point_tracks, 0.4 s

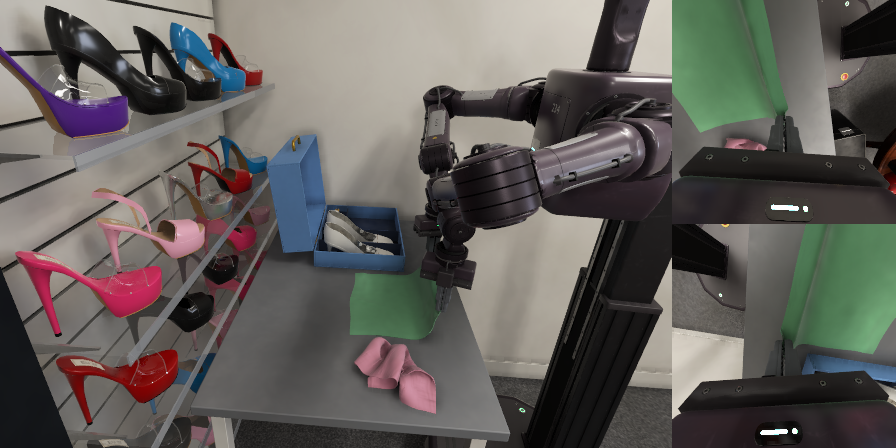R 275 90 1103, -2 91 42, -98 6 -18, 2. L 245 188 888, -2 90 43, 91 20 -37, 2. Base. Camera 629, 2 -91 -42
0: (435.9, 215.9, 1.053)
1: (434.0, 253.9, 1.105)
2: (426.7, 254.4, 1.101)
10: (448.6, 259.4, 0.836)
11: (445.7, 305.5, 0.883)
12: (436.1, 302.9, 0.892)
base: (0.000, 0.000, 0.000)

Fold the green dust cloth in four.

0: (411.8, 208.4, 1.052)
1: (411.0, 247.3, 1.101)
2: (404.0, 246.8, 1.103)
10: (418.8, 250.0, 0.835)
11: (417.2, 295.9, 0.885)
12: (408.5, 295.1, 0.887)
